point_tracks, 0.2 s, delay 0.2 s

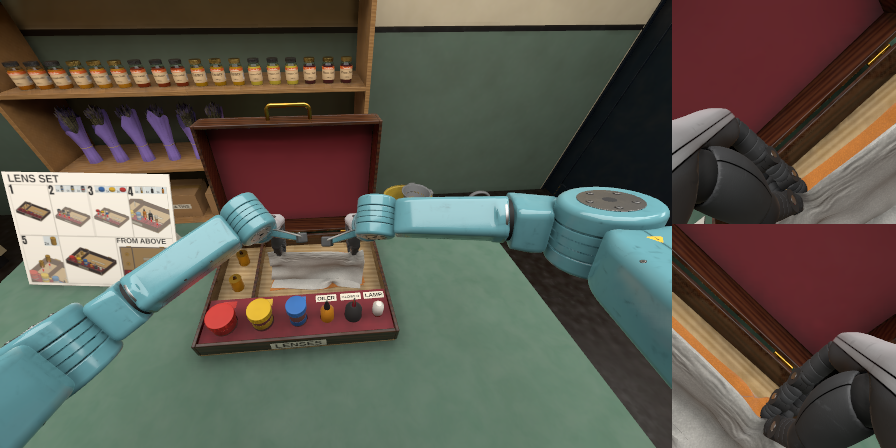R 43 63 644, -1 74 68, -8 -67 73, 0, tips 14 41 122, 22 50 125, 8 52 127. L -139 65 639, 0 74 67, 8 67 -74, 0, tips 13 -43 123, 22 -51 126, 4 -55 123. Base. Head -5 42. Camera 595, 0 -74 -67
0: (355.0, 211.4, 0.562)
1: (352.7, 251.2, 0.636)
2: (351.7, 245.2, 0.651)
3: (0.014, 0.041, 0.122)
4: (0.022, 0.050, 0.125)
5: (0.008, 0.052, 0.127)
10: (270.7, 212.2, 0.559)
11: (278.6, 252.3, 0.632)
12: (279.2, 246.3, 0.647)
13: (0.013, -0.043, 0.123)
14: (0.022, -0.051, 0.126)
15: (0.004, -0.055, 0.123)
base: (0.000, 0.000, 0.000)
head: (-0.086, 0.734)

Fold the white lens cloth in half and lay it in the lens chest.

0: (356.4, 211.9, 0.541)
1: (354.0, 253.1, 0.614)
2: (352.9, 247.0, 0.629)
3: (0.018, 0.065, 0.111)
4: (0.019, 0.031, 0.116)
5: (0.005, 0.039, 0.120)
10: (268.8, 213.0, 0.537)
11: (277.1, 254.6, 0.610)
12: (277.8, 248.4, 0.625)
13: (0.018, -0.069, 0.110)
14: (0.018, -0.029, 0.115)
15: (0.005, -0.051, 0.121)
head: (-0.084, 0.733)
